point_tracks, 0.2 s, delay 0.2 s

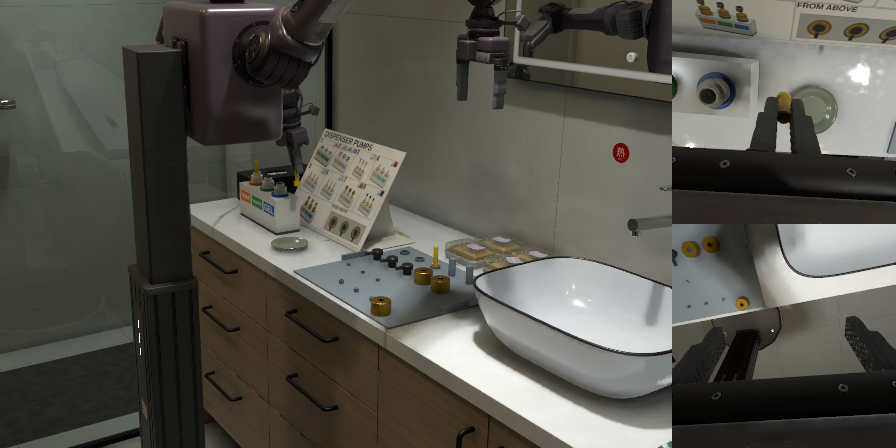R 282 -246 1658, 0 96 29, 44 26 -86, 110. L -109 -158 2372, 15 92 37, 51 25 -82, 11. Base. Camera 746, 0 -96 -29
0: (481.9, 35.3, 1.623)
1: (460.0, 93.3, 1.714)
2: (498.6, 102.3, 1.602)
10: (289.0, 126.0, 2.327)
11: (298.9, 168.0, 2.359)
12: (293.7, 165.8, 2.384)
base: (0.000, 0.000, 0.000)

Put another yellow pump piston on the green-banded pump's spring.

0: (482.0, 35.3, 1.623)
1: (460.0, 93.3, 1.714)
2: (498.6, 102.3, 1.602)
10: (269.9, 116.1, 2.396)
11: (279.3, 156.8, 2.431)
12: (275.1, 155.1, 2.453)
